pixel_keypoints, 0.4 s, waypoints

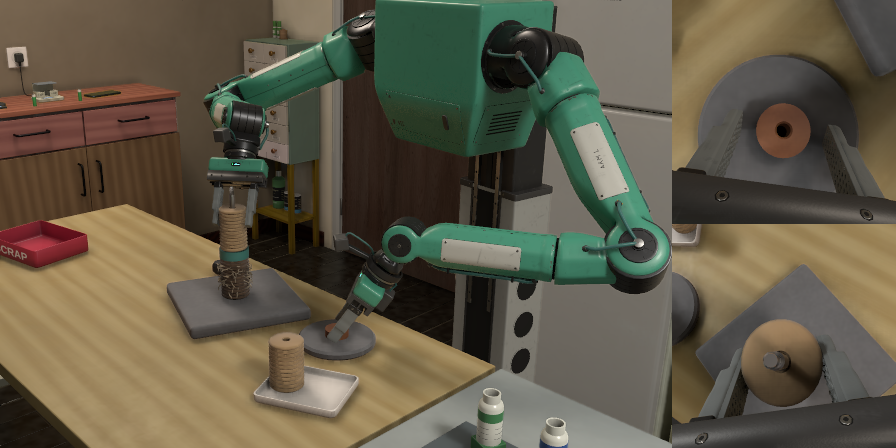R -201 -8 1525, -8 97 -25, -99 -5 13, 54. L 6 184 1422, -54 75 37, 19 -32 93, 67. Base. Camera 659, 0 -95 -32

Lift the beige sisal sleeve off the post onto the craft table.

R394295476405383475370380475 L539578500 B500500500
